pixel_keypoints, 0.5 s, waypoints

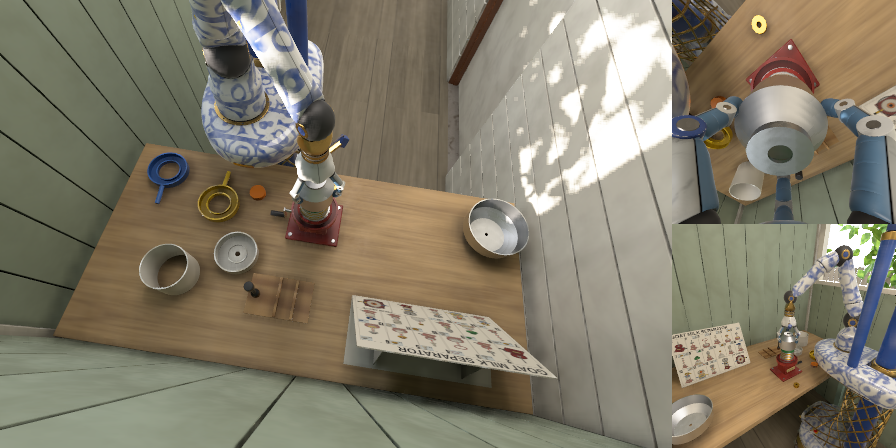R -54 -95 794, -6 38 92, 24 90 -36, 93, tips 0 -59 147, 46 26 147, -45 25 147. Base. Camera 942, 6 -39 -92

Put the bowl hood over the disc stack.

R478430592475441574482486584t500514500i480489497m520489497 B500500500
